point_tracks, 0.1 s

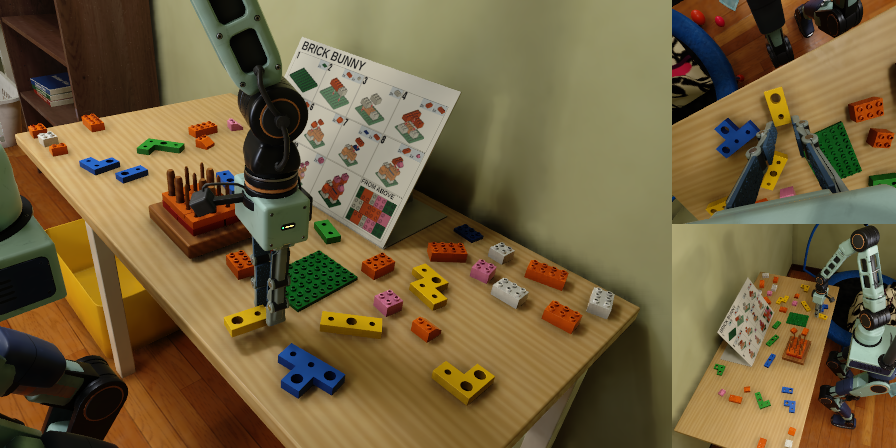R -92 108 734, -8 84 53, -51 -49 71, 28. Base. Camera 539, 7 -84 -53
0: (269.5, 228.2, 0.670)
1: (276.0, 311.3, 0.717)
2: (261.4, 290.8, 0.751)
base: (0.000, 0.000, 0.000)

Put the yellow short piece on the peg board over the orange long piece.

0: (267.3, 193.9, 0.665)
1: (272.6, 278.3, 0.715)
2: (260.2, 262.3, 0.743)
